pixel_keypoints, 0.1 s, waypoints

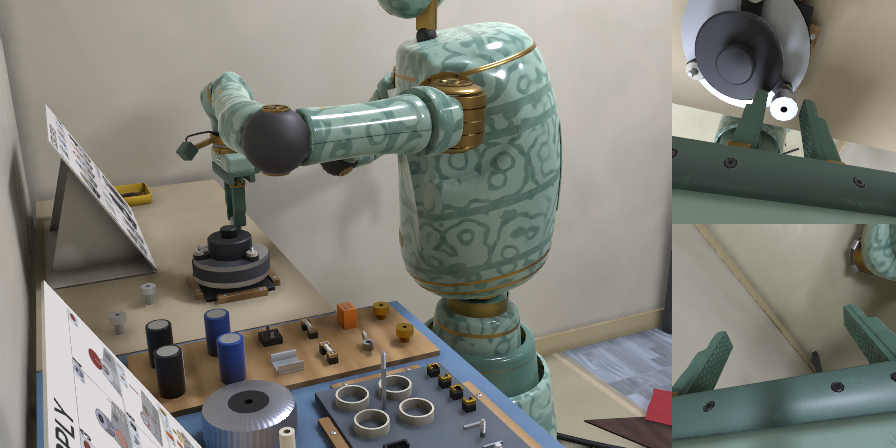R 259 -75 1980, 5 94 33, 0 33 -94, 110. L -178 -14 1296, 3 95 32, -40 -28 87, 33. Base. Camera 1328, -3 -95 -32

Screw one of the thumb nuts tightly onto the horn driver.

R593394500 L395388500390483494411490505 B500500501
